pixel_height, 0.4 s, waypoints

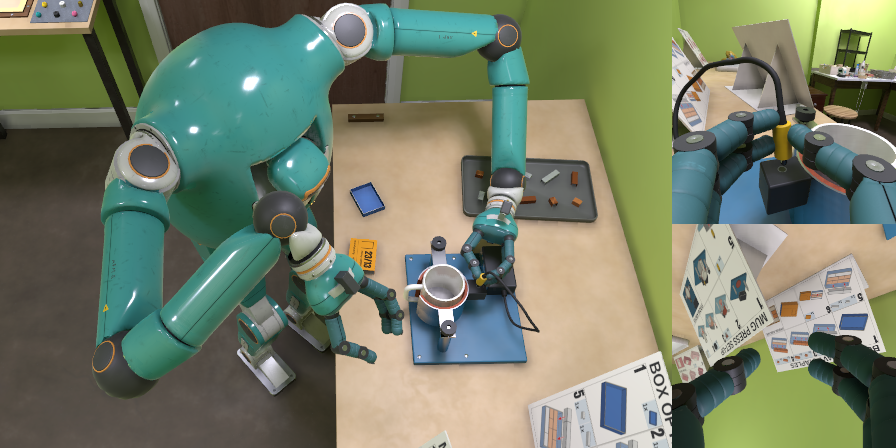R 47 886 379, 56 71 -42, 59 1 81, 36, tips 0 -27 146, 12 26 147, -12 26 147. L 266 1130 619, -34 -2 -94, -94 -4 34, 6, tips 0 11 144, 12 -12 146, -12 -13 147. Base. Camera 1262, -1 84 55, 100 2 0

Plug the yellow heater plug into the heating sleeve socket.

R378339376500500500499t500500499i500501500m500500500 L482274126505499501494t500482491i500516493m500517493
